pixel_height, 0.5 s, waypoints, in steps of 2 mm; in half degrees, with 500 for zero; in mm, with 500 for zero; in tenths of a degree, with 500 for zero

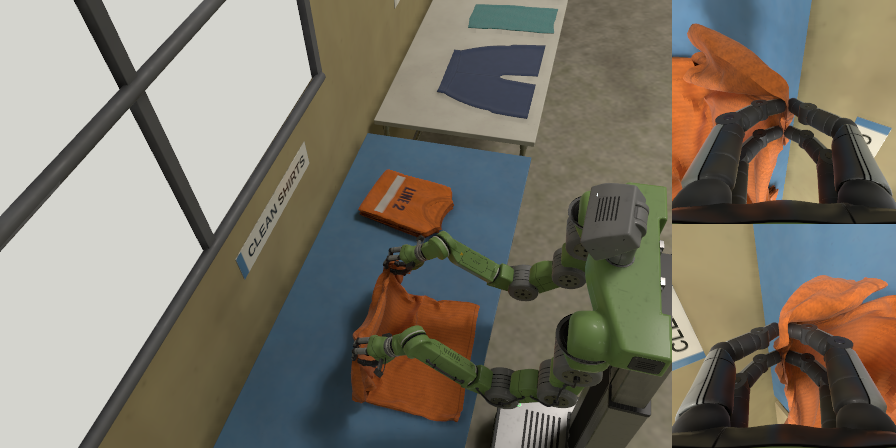R -26 1665 1201, -71 67 24, 62 75 -24, 0, tips 18 -10 143, 18 6 142, -18 7 143, -18 -9 144. L -148 1624 834, -71 67 23, -64 -74 18, 0, tips 19 9 144, 18 -5 142, -18 -8 144, -18 8 144. Base. Camera 2710, -10 76 64, 99 13 0

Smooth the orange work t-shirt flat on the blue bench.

R400266522500500500500t500526484i500465474m500464474r500538472 L369356542500500500500t500473483i500536474m500538472r500461471 B537500499
